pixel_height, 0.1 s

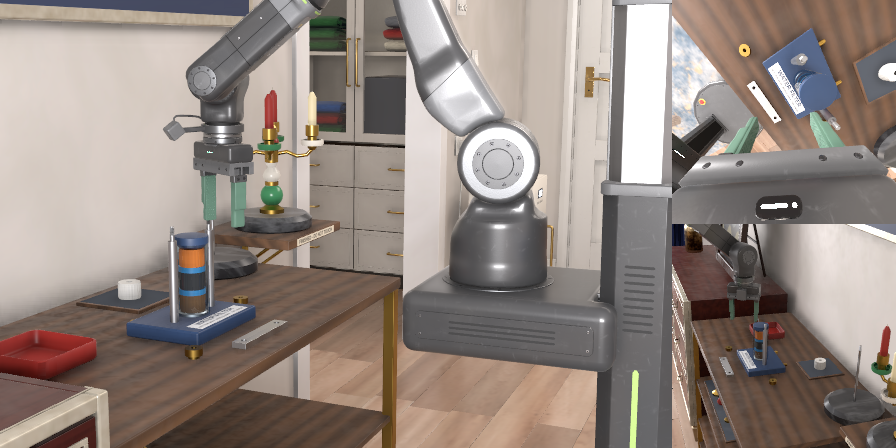R -184 279 1614, 0 100 0, -63 0 78, 74. Base. Camera 476, 0 18 98, 100 0 0

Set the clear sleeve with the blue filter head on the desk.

R198208207500515500500 B500500500
